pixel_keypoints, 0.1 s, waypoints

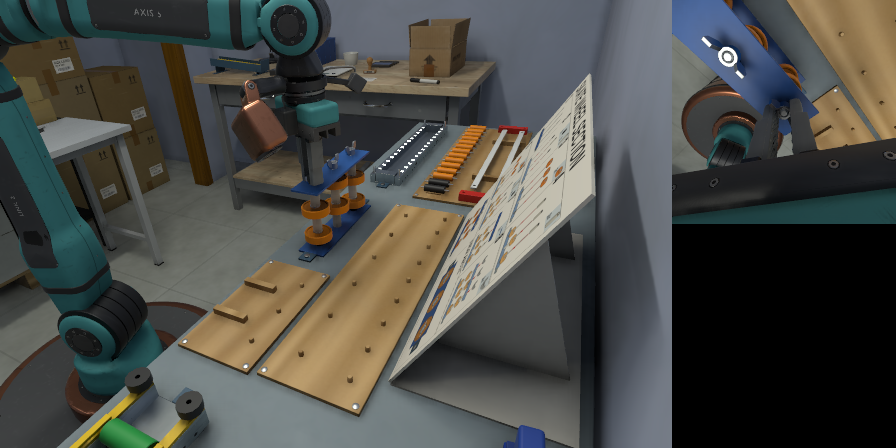R -38 -79 687, 7 87 49, 57 37 -73, 14. Camera 397, -6 -87 -49

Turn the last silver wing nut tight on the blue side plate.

R468313500467418510484433488
